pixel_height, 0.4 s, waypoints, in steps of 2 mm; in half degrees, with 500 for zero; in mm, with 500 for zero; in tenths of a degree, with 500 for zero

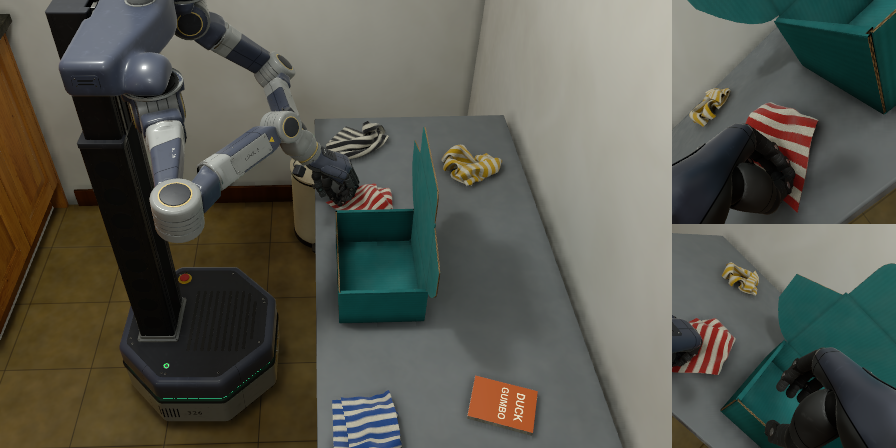R -11 1041 1205, 0 100 0, 98 0 20, 35, tips 15 22 124, 21 71 125, 4 71 125, -13 72 122, -27 74 110. L -3 1229 1379, 1 100 0, -100 1 8, 0, tips 15 -47 121, 21 -54 124, 4 -53 123, -13 -52 121, -28 -54 109. Base. Camera 2044, 0 69 72, 100 0 0

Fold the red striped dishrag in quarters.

R332190501500500500501t500500500i500500500m500500500r500500500l500500500 L336199409t501509503i501499501m500496502r500495500l500495500 B500500500
